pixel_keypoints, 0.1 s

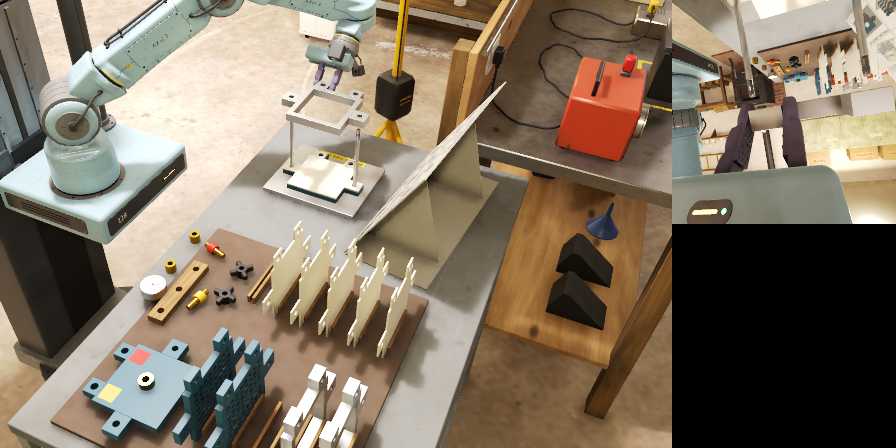R -15 -303 1464, -33 94 -5, 91 30 -28, 27. Base. Camera 962, 4 -75 -66

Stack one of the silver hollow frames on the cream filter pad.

R510234509489304506497308511 B500500500
